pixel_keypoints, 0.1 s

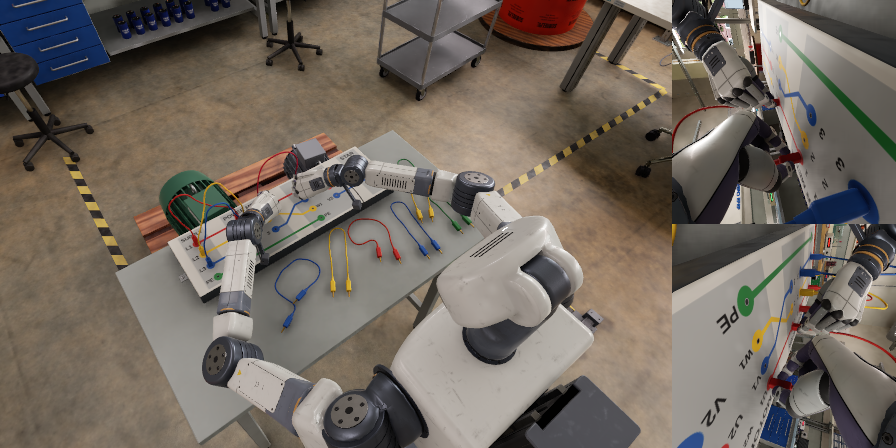R -118 -113 1291, -48 -13 87, -80 47 -37, 0, tips 15 37 123, 16 58 125, 7 45 62, -10 43 56, -22 42 51. L -228 -50 1237, -46 -17 87, -81 49 -33, 0, tips 14 -39 123, 16 -60 125, 7 -45 63, -10 -43 56, -22 -42 50. Base. Camera 1043, 2 -59 -81

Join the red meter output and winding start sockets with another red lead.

R478448499464443499459447499t505531484i507467482m500500500r500500500l500500500 L437482498420477497428470499t504468483i507534481m500500500r500500500l500500500 B500500500
